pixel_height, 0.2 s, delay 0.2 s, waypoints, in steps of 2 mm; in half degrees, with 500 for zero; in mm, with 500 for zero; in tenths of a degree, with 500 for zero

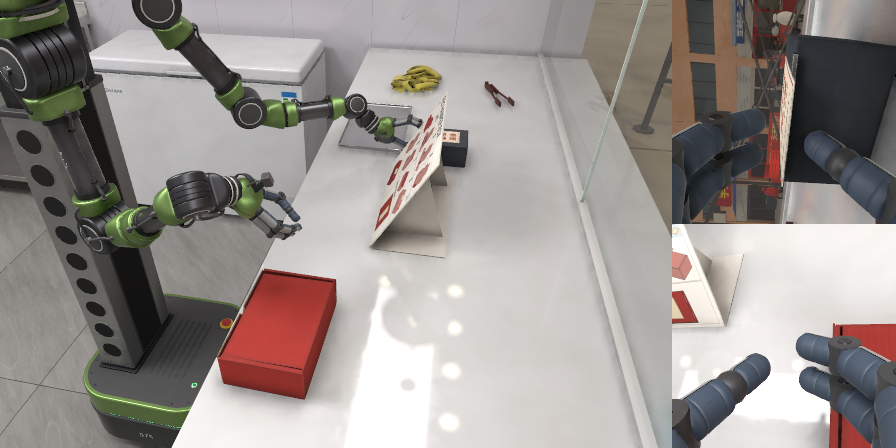R -102 658 895, 75 65 10, -4 20 -98, 16, tips 0 -17 146, 12 16 146, -12 16 146. L 262 784 1539, 98 3 -21, -3 100 1, 24, tips 0 21 145, 12 -20 146, -12 -20 147. Base. Camera 1661, -1 60 80, 100 1 0

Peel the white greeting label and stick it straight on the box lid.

R291222501500500500499t500500500i500500500m500499500 L422133438499500497499t500500501i500500501m500500500 B500500500
